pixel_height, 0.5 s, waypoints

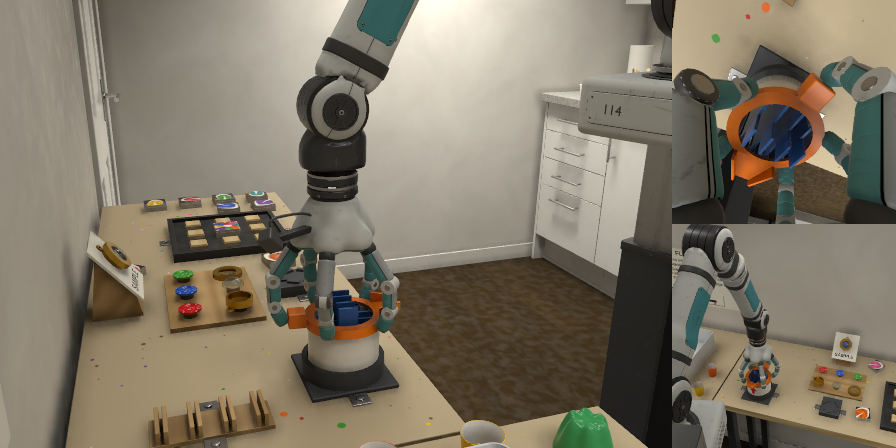R -5 349 718, 0 100 0, 14 0 99, 92, tips 0 -50 146, 61 -19 147, 28 39 146, -35 53 147, -63 -19 147. Base. Camera 437, 0 31 95, 100 1 0

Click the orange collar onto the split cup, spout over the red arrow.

R332280128500499499517t500486500i509497499m508511499r493506499l491497499 B500501500
